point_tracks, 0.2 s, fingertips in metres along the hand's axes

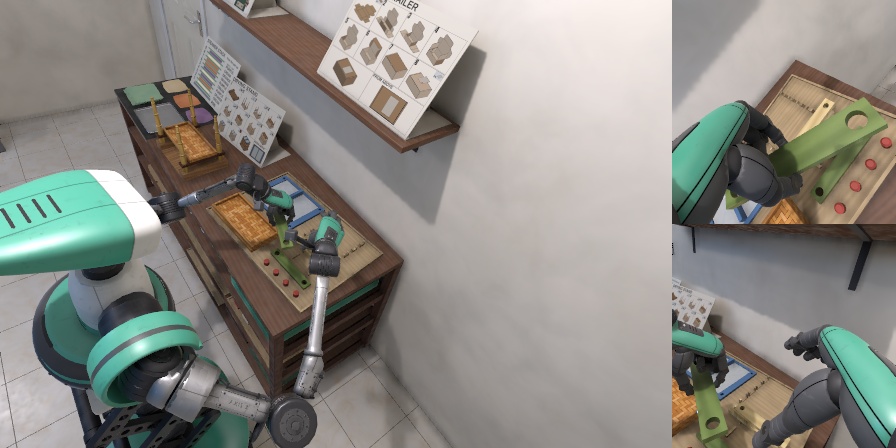R -61 18 1078, -39 8 92, 50 -82 28, 96, tips 15 -12 123, 21 106 124, 4 106 125, -13 107 122, -28 104 102. L -182 -6 1244, -12 69 71, -94 15 -30, 19, tips 15 -23 124, 15 -69 125, 6 -45 63, -10 -42 56, -22 -41 51. Base. Camera 1191, 12 -68 -72
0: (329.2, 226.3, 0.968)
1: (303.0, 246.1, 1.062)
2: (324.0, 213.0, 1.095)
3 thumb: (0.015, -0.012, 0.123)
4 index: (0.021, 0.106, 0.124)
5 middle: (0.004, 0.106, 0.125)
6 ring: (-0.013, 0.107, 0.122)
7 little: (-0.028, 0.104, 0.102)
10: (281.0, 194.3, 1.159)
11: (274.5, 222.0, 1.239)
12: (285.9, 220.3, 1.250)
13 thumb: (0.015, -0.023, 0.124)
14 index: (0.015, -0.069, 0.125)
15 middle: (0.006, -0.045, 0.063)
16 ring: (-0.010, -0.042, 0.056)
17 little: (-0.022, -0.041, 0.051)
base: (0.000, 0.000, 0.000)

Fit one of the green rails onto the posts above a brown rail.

0: (329.3, 226.3, 0.968)
1: (303.0, 246.1, 1.062)
2: (324.0, 213.0, 1.095)
10: (275.9, 186.7, 1.145)
11: (271.7, 214.6, 1.227)
12: (278.8, 214.5, 1.232)
13 thumb: (0.016, -0.036, 0.122)
14 index: (0.017, -0.056, 0.122)
16 ring: (-0.011, -0.042, 0.056)
17 little: (-0.021, -0.041, 0.051)
